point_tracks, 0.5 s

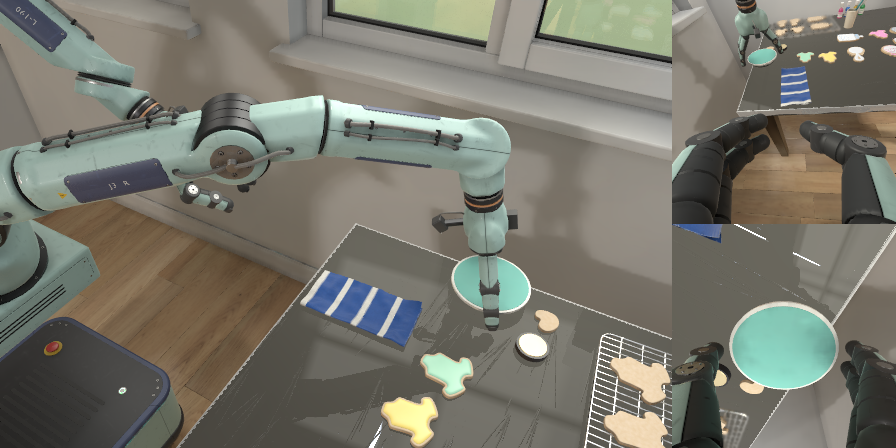R 278 99 920, 24 76 60, 19 -65 74, 152, tips 0 -92 176, 15 91 178, -15 90 178. L -183 -60 911, 73 65 20, -42 66 -63, 40, tips 0 32 176, 15 -30 178, -15 -31 178. Camera 1475, 0 -75 -66
0: (485.1, 228.0, 0.848)
1: (490.6, 315.5, 0.857)
2: (487.7, 245.7, 0.984)
3: (0.000, -0.092, 0.176)
4: (0.015, 0.091, 0.178)
5: (-0.015, 0.090, 0.178)
10: (178.9, 143.3, 0.887)
11: (222.9, 199.8, 0.892)
12: (241.2, 179.1, 0.929)
13: (0.000, 0.032, 0.176)
14: (0.015, -0.030, 0.178)
15: (-0.015, -0.031, 0.178)

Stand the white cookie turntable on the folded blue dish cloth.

0: (484.8, 230.1, 0.850)
1: (490.4, 316.8, 0.860)
2: (487.5, 247.7, 0.986)
3: (0.000, -0.086, 0.176)
4: (0.015, 0.085, 0.178)
5: (-0.015, 0.084, 0.178)
10: (178.9, 143.2, 0.887)
11: (222.9, 199.7, 0.892)
12: (241.1, 179.0, 0.929)
15: (-0.015, -0.030, 0.178)
